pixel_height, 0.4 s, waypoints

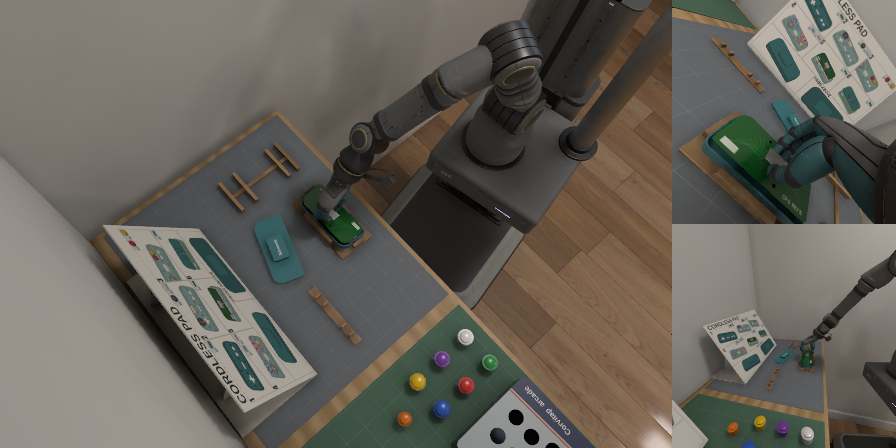R 25 1225 526, 0 100 0, -75 0 -66, 13, tips 13 26 104, 20 51 105, 5 52 105. Base. Camera 1275, 3 93 38, 100 -3 0

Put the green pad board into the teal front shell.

R330211049500500500487t502515495i499493498m500493497 B500500500
